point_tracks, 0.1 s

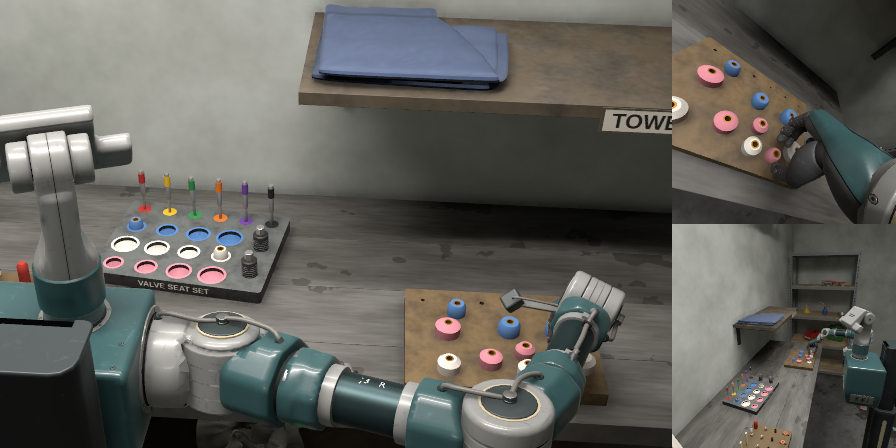R 338 202 1488, -1 81 58, 19 -57 80, 32, tips 15 23 124, 24 70 125, 6 70 125, -10 40 66, -22 39 59. Base. Camera 1058, 2 -83 -56
0: (569.1, 295.4, 1.418)
1: (557.2, 367.7, 1.467)
2: (557.5, 344.5, 1.508)
3: (0.015, 0.023, 0.124)
4: (0.024, 0.070, 0.125)
5: (0.006, 0.070, 0.125)
6: (-0.010, 0.040, 0.066)
7: (-0.022, 0.039, 0.059)
base: (0.000, 0.000, 0.000)

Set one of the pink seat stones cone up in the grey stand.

0: (567.6, 303.7, 1.426)
1: (555.8, 375.3, 1.476)
2: (556.1, 352.0, 1.517)
6: (-0.010, 0.040, 0.065)
7: (-0.021, 0.040, 0.059)
